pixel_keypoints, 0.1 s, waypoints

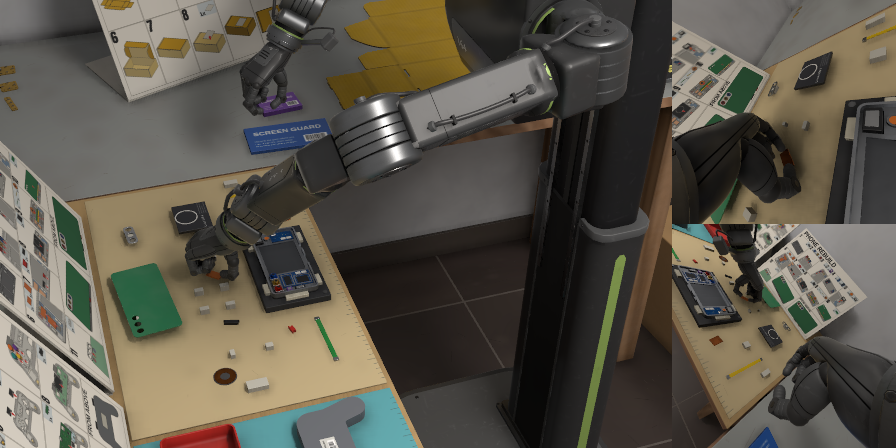R -120 -194 1814, 0 79 61, -78 39 -50, 7, tips 15 25 91, 15 54 91, 6 36 62, -8 34 55, -18 33 50. L -192 82 1655, 0 79 61, 92 24 -30, 11, tips 14 -22 91, 15 -54 92, 6 -37 58, -8 -34 52, -18 -33 47. Base. Camera 1084, 0 -79 -61

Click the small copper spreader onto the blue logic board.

R427239500435328499425334501m500500500r500500500l500500499 L372481498383574499372569497t500497498i501504498m500500500r500500500l500500500 B500500500
